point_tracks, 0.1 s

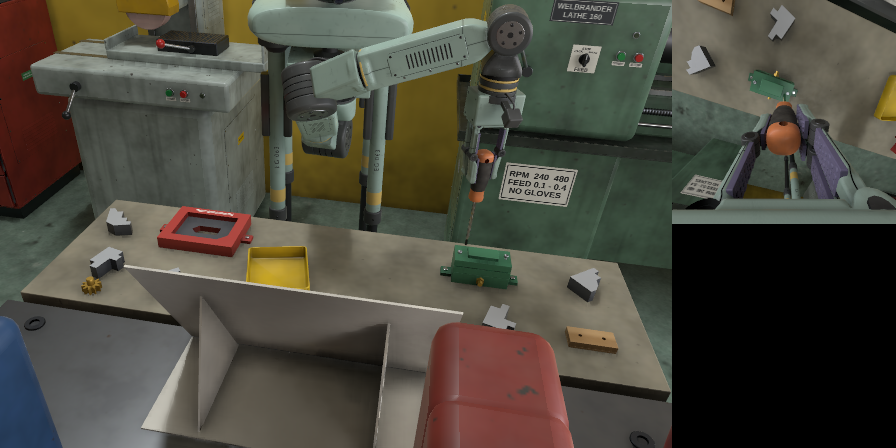R 265 -101 1016, -4 84 54, -99 5 -15, 31. Base. Camera 1594, 3 -84 -54
0: (492.8, 104.7, 0.952)
1: (493.6, 167.1, 1.020)
2: (467.1, 168.1, 1.012)
base: (0.000, 0.000, 0.000)

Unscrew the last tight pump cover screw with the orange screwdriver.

0: (489.1, 104.4, 0.953)
1: (488.6, 169.5, 1.011)
2: (465.5, 165.2, 1.023)
